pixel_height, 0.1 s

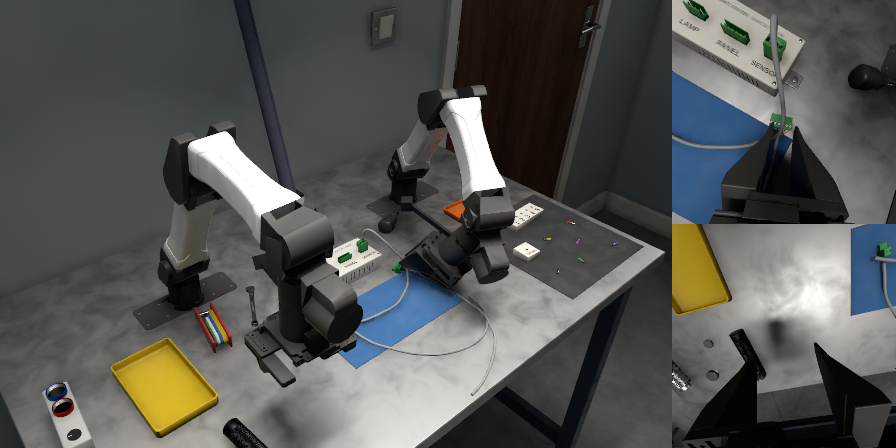R -77 671 645, -2 100 3, 79 0 61, 75. L 148 758 996, -50 81 30, 52 0 86, 26. Camera 790, 0 56 83, 100 0 0

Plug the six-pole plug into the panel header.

R283352119 L407259030499500499496
